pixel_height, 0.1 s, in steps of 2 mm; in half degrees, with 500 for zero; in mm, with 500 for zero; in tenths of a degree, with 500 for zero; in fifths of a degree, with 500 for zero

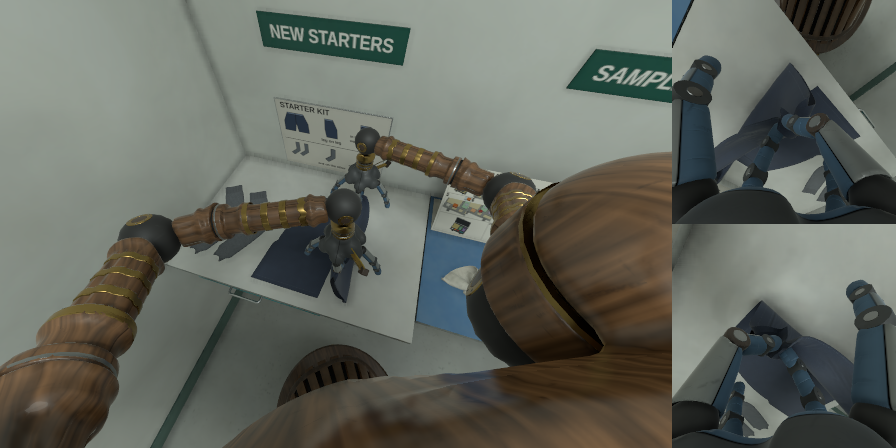R 98 784 649, -1 100 0, -30 -1 -96, 1, tips 0 -18 175, 115 0 177, 1 2 173, -116 0 177. L 19 715 334, 1 100 0, -30 0 -96, 0, tips 0 9 179, 116 0 177, -1 -11 180, -116 0 177. Base. Head -22 56. Camera 1737, 0 83 55, 100 0 0

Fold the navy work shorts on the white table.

R356197477500500500499t500520486i500500500m499470475r500500500 L335259511500500500499t500470478i500500500m501543464r500500500 B500500500
